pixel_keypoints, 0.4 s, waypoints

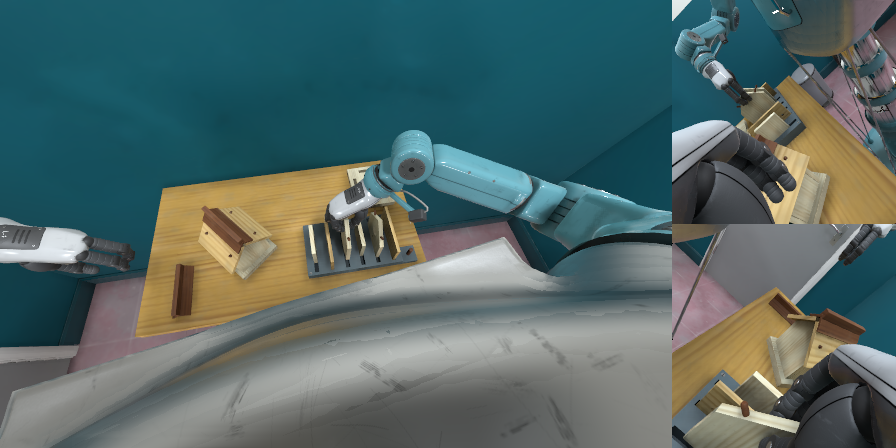R 23 4 552, 0 44 90, -99 14 -7, 6, tips 15 36 124, 21 56 125, 4 57 125. L -409 75 422, 0 44 90, -98 18 -8, 38, tips 15 -20 124, 21 -73 125, 4 -73 125. Base. Camera 652, 0 -44 -90

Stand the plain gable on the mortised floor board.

R518416356517470387508470388t501515495i500490496m500494498 L193524500253566500291557501t500500500i500499500m500500500
